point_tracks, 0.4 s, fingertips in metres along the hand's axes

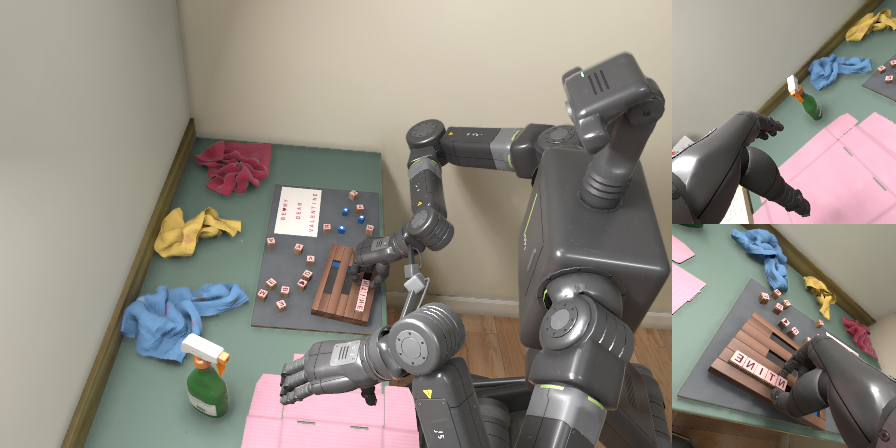R 67 131 1261, -10 70 71, -97 -23 10, 8, tips 16 31 124, 15 63 126, 7 45 62, -10 43 56, -22 42 51. L -7 239 812, -8 71 70, 97 21 -10, 96, tips 15 12 123, 21 -106 124, 4 -106 125, -13 -107 122, -28 -104 102. Base. Camera 1014, 8 -71 -70
0: (372.5, 245.7, 1.176)
1: (370.9, 282.9, 1.259)
2: (358.8, 279.8, 1.262)
3 thumb: (0.016, 0.031, 0.124)
4 index: (0.015, 0.063, 0.126)
5 middle: (0.007, 0.045, 0.062)
6 ring: (-0.010, 0.043, 0.056)
7 little: (-0.022, 0.042, 0.051)
10: (336.9, 341.7, 0.728)
11: (369.5, 397.6, 0.806)
12: (291.7, 378.7, 0.818)
13 thumb: (0.015, 0.012, 0.123)
14 index: (0.021, -0.106, 0.124)
15 middle: (0.004, -0.106, 0.125)
16 ring: (-0.013, -0.107, 0.122)
17 little: (-0.028, -0.104, 0.102)
base: (0.000, 0.000, 0.000)

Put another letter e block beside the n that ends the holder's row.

0: (369.6, 236.9, 1.157)
1: (369.4, 275.6, 1.240)
2: (354.9, 271.7, 1.244)
3 thumb: (0.016, 0.027, 0.124)
4 index: (0.015, 0.066, 0.125)
5 middle: (0.007, 0.045, 0.066)
6 ring: (-0.010, 0.041, 0.059)
7 little: (-0.021, 0.040, 0.054)
10: (336.9, 341.7, 0.728)
11: (369.5, 397.8, 0.806)
12: (291.7, 378.8, 0.818)
